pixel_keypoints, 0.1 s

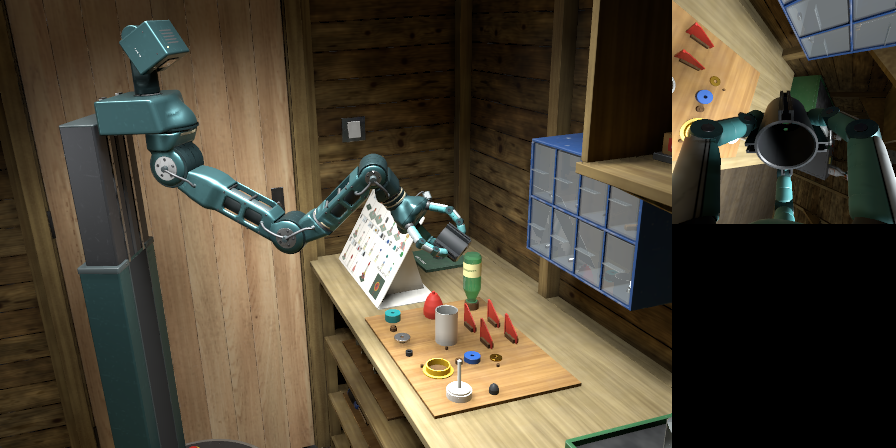R 261 45 1419, 75 61 -26, -3 -37 -93, 57, tips 0 -35 152, 34 19 152, -32 19 152. Base. Camera 1627, -5 -95 -32

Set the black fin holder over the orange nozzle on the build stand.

R571481500609535495613521505t500516495i479487492m521490492 B443499519
